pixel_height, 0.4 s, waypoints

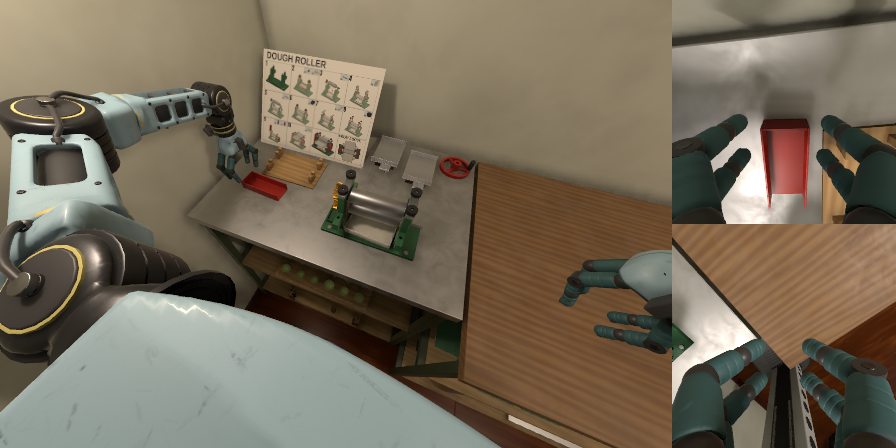R 385 347 81, 0 100 0, 52 0 -86, 32, tips 19 -24 131, 19 24 131, -19 24 131, -19 -25 131. L -301 503 549, 0 100 -2, 47 2 88, 66, tips 18 41 131, 19 -41 131, -19 -41 131, -19 41 131. Base. Head 29 56. Camera 561, 0 83 56, 100 0 0

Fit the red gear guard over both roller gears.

R594307215500500500499t500499500i500500500m500501500r500499499 L245178014502495500500t500500500i500500500m500500500r500500500 B500500500 E500500
